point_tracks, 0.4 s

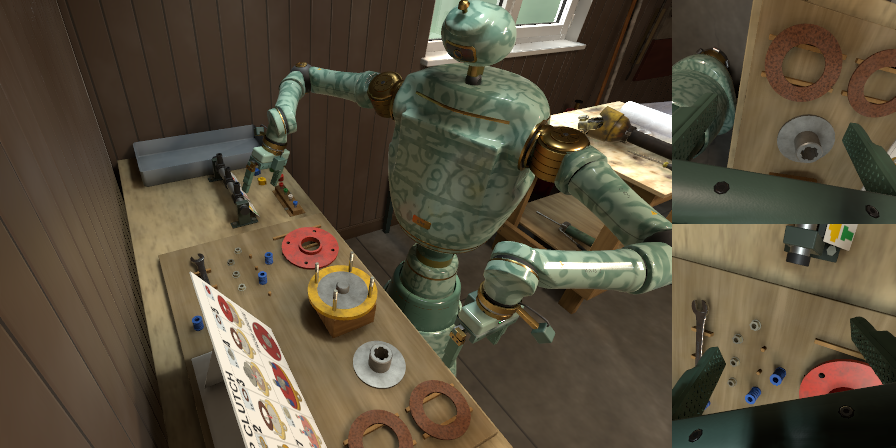R -226 -117 1175, -38 79 49, 55 -24 80, 110. L 259 236 747, -11 79 60, -87 22 -45, 110. Base. Camera 832, 5 -79 -61
0: (271.4, 148.5, 1.116)
1: (243.6, 187.4, 1.123)
2: (274.2, 180.5, 1.227)
10: (493.2, 304.8, 0.675)
11: (445.7, 359.7, 0.718)
12: (494.3, 335.0, 0.776)
base: (0.000, 0.000, 0.000)

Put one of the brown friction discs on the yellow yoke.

0: (271.4, 148.6, 1.116)
1: (243.5, 187.4, 1.123)
2: (274.2, 180.5, 1.227)
10: (497.8, 307.9, 0.676)
11: (453.1, 363.0, 0.723)
12: (503.5, 337.2, 0.774)
